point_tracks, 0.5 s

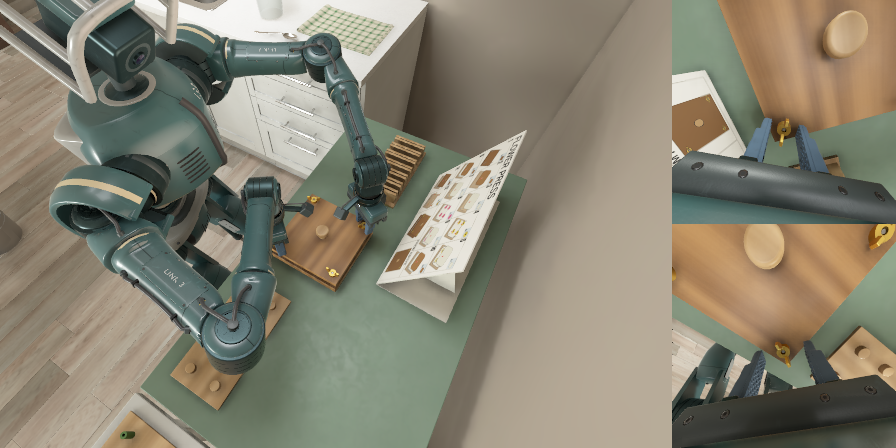R -145 43 870, 1 52 85, 31 81 -50, 54. L 75 -1 900, 1 52 85, -47 -75 47, 35. Base. Camera 1680, -1 -52 -85
0: (269.5, 214.5, 0.768)
1: (274.7, 228.2, 0.889)
2: (281.3, 252.4, 0.852)
10: (366.6, 195.6, 0.798)
11: (358.3, 214.9, 0.913)
12: (368.9, 230.5, 0.888)
base: (0.000, 0.000, 0.000)

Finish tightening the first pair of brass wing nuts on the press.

0: (270.4, 215.4, 0.771)
1: (276.7, 235.2, 0.882)
2: (279.9, 246.3, 0.866)
10: (366.5, 195.5, 0.797)
11: (360.4, 218.1, 0.907)
12: (366.5, 226.9, 0.892)
